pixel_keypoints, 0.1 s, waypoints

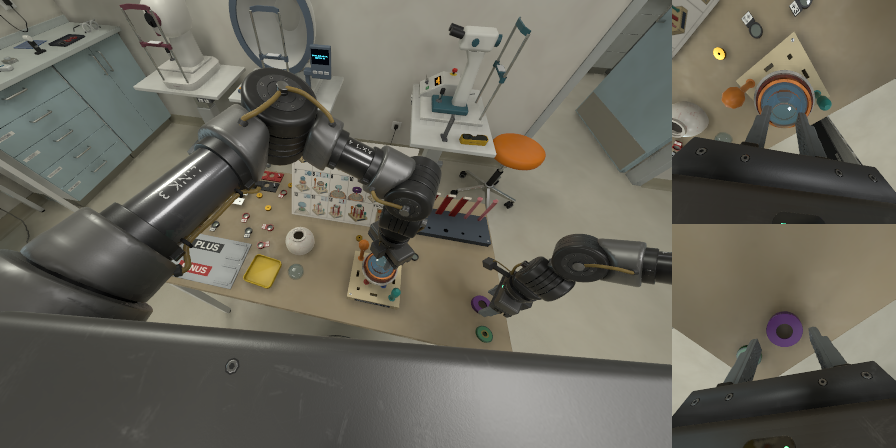R 454 233 665, 0 54 84, 65 -64 42, 67. L 127 96 608, 0 54 84, 49 73 -47, 35. Base. Camera 1581, 0 -55 -84

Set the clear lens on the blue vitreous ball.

R677597500645633500656598499 L555521510551563511541542505 B500500499
